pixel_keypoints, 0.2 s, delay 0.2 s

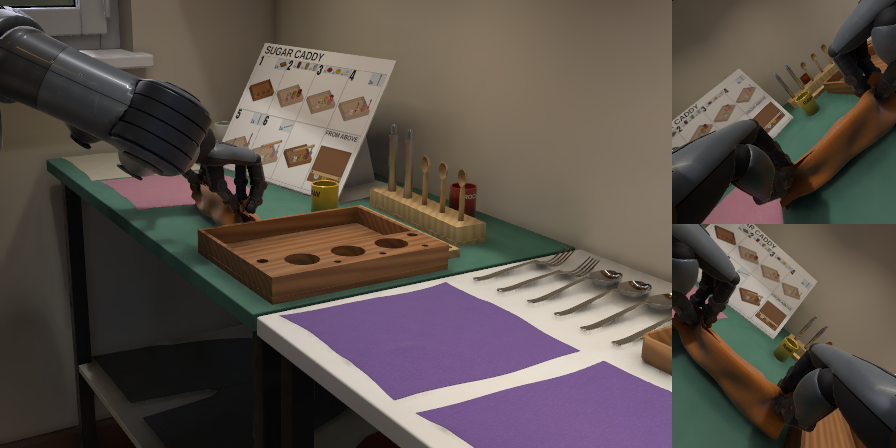R -160 -35 1525, 18 88 43, 75 -41 52, 0, tips 15 37 122, 24 49 125, 6 51 126, -13 48 121. L -245 -77 1667, 23 90 38, -89 35 -28, 0, tips 16 -40 121, 24 -54 126, 6 -54 125, -13 -48 121. Base. Camera 1264, 2 -96 -29

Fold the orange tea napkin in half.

R367392489387489495397480494t507533484i498476488m500486492r500500500 L327367494350456497359448496t505468483i498529486m500513493r500500500 B500500500
